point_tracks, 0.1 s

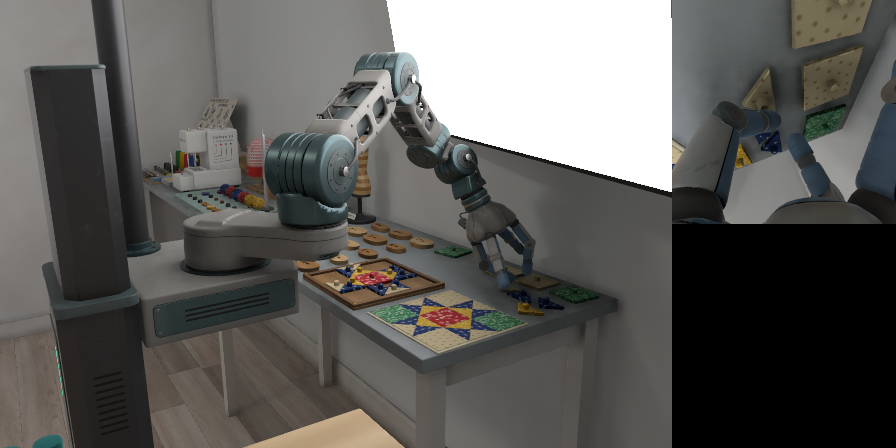R 383 101 1270, 50 87 0, 77 -44 -46, 16, tips 0 -18 157, 124 0 138, 0 18 157, -124 0 138. Base. Camera 465, -3 -97 -24
0: (487.6, 221.4, 1.271)
1: (508.1, 274.0, 1.279)
2: (523.6, 267.1, 1.262)
3: (0.000, -0.018, 0.157)
4: (0.124, 0.000, 0.138)
5: (0.000, 0.018, 0.157)
6: (-0.124, 0.000, 0.138)
base: (0.000, 0.000, 0.000)

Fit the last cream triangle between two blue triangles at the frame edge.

0: (486.5, 224.0, 1.274)
1: (507.0, 276.4, 1.282)
2: (522.5, 269.6, 1.265)
3: (0.000, -0.017, 0.157)
4: (0.123, 0.000, 0.138)
